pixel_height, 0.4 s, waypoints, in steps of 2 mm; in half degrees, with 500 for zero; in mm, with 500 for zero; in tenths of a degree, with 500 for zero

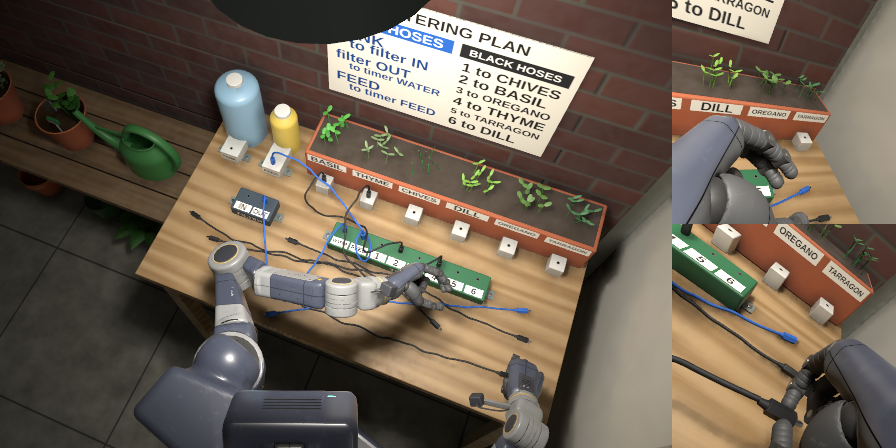R 378 1457 285, 0 99 17, 35 -16 92, 1, tips 18 35 106, 18 57 108, 6 44 63, -10 41 57, -22 41 51. L 206 1265 417, 79 52 -34, -38 -2 -92, 28, tips 15 -25 125, 23 -68 125, 6 -68 125, -10 -40 66, -21 -39 59. Base. Camera 2372, -1 91 42, 100 2 0

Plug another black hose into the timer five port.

R519368503532496500499t501507497i501493497m500500500r499501499l500500500 L440296553t500500499i500501500m500500500r500500500l500500500 B500500500
